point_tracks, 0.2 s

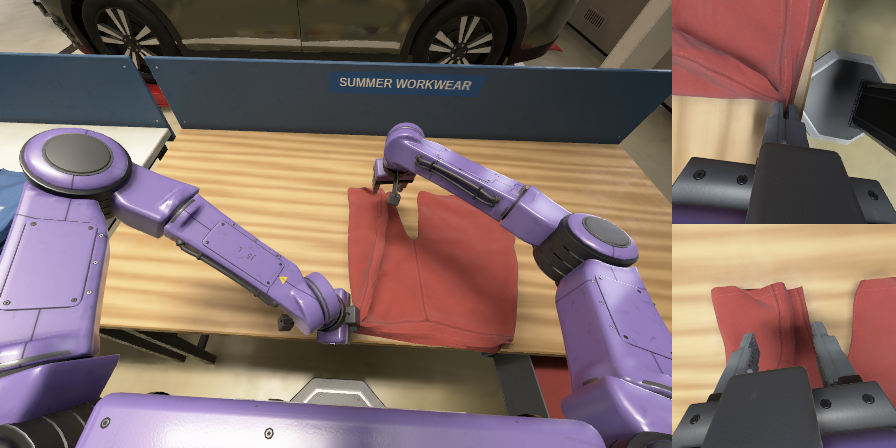R 145 -104 754, 2 26 96, 100 -5 -1, 60. L 30 223 590, 33 48 81, -4 87 -50, 4. Base. Head 3 54. Camera 1471, 0 -58 -81
0: (395.1, 165.7, 0.638)
1: (372.5, 186.5, 0.754)
2: (400.8, 185.0, 0.754)
10: (329.5, 313.1, 0.492)
11: (348.4, 330.2, 0.584)
12: (348.6, 318.9, 0.596)
base: (0.000, 0.000, 0.000)
head: (0.050, 0.949)

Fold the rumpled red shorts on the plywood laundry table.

0: (391.2, 168.1, 0.659)
1: (369.7, 187.8, 0.776)
2: (397.4, 186.9, 0.775)
10: (329.3, 312.9, 0.492)
11: (348.3, 330.6, 0.583)
12: (348.5, 318.4, 0.596)
